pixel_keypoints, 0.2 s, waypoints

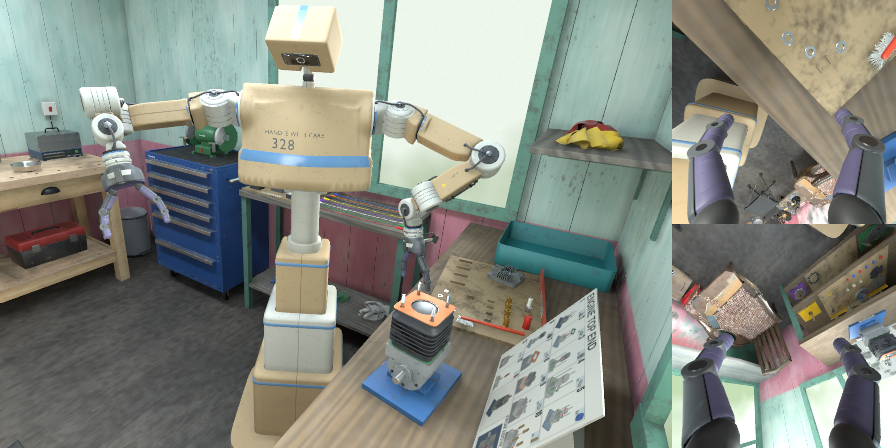R -481 3 936, 28 96 4, 93 -28 25, 120, tips 0 -68 146, 0 68 147. L 255 179 1247, 8 97 23, 36 19 -91, 121, tips 0 69 146, 0 -69 147. Base. Camera 1519, 6 -93 -36

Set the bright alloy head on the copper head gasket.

R287429500271512500332488500t500500500i500500500 L582526514601587513569570512t500501500i500499500 B499500500
